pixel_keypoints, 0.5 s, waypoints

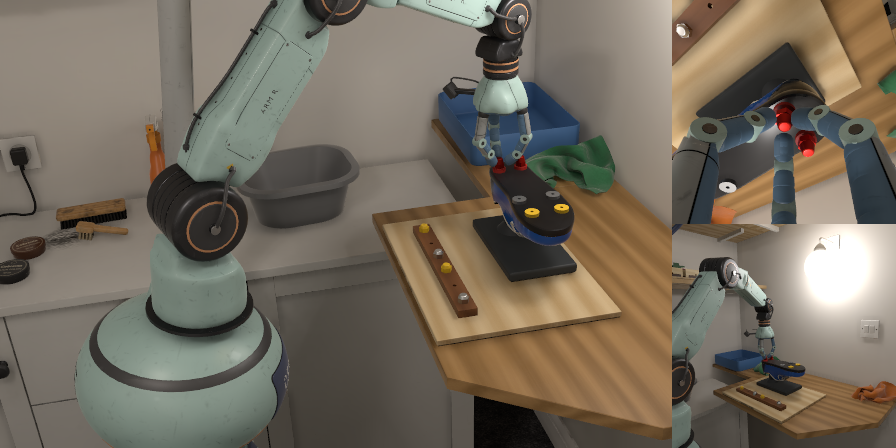R 291 -122 1527, 8 88 46, 83 -31 47, 16, tips 0 -16 147, 14 8 146, -14 8 147. Base. Camera 1690, -7 -88 -46

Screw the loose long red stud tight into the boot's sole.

R662301500664402497659392504t500501499i499500500m500500500 B500500500
